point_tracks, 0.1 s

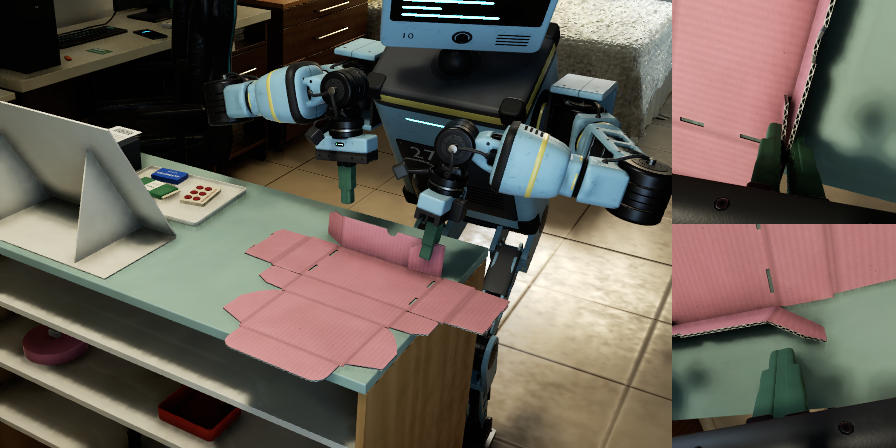R 23 -52 1553, 3 96 29, -86 -12 49, 0. L 165 48 1452, -19 90 40, 49 -26 83, 7. Base. Camera 726, 3 -90 -44
0: (345.1, 134.0, 1.518)
1: (351.3, 196.4, 1.548)
2: (342.3, 195.3, 1.558)
10: (443.6, 188.9, 1.405)
11: (430.2, 247.7, 1.464)
12: (424.1, 252.2, 1.441)
base: (0.000, 0.000, 0.000)

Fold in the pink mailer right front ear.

0: (345.8, 138.5, 1.523)
1: (351.8, 200.6, 1.553)
2: (342.9, 199.4, 1.563)
10: (443.3, 192.7, 1.406)
11: (429.5, 251.9, 1.463)
12: (425.0, 255.2, 1.446)
